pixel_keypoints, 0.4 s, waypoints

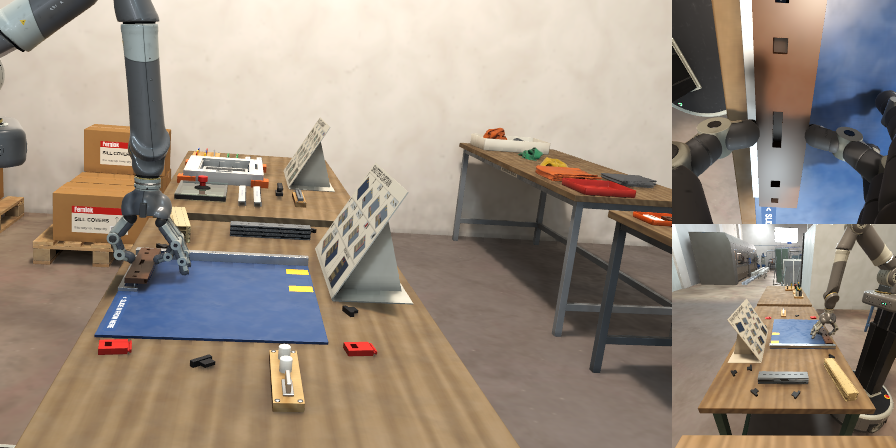R -452 88 1672, -9 97 22, 99 6 13, 40, tips 0 -34 159, 30 95 176, 0 29 160, -30 95 176. Base. Camera 541, 9 -97 -23

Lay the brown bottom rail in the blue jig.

R311486502299559503319560502t500505498i500500500m500493497r500500500 B500500500
